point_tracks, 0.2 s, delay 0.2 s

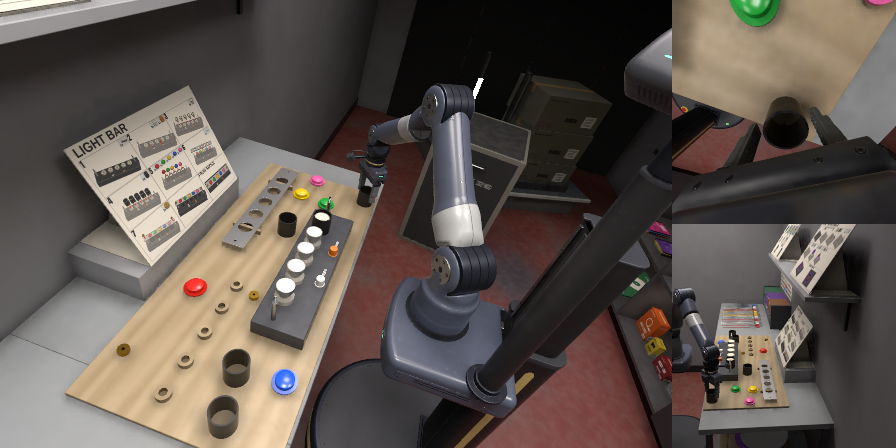R 107 -109 1324, -16 76 63, -40 -64 66, 72. Base. Camera 795, 17 -76 -63
0: (373.3, 162.4, 1.248)
1: (371.6, 199.6, 1.294)
2: (359.8, 184.3, 1.355)
base: (0.000, 0.000, 0.000)

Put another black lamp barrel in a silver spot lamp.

0: (373.3, 162.7, 1.249)
1: (369.5, 197.2, 1.305)
2: (361.7, 187.0, 1.345)
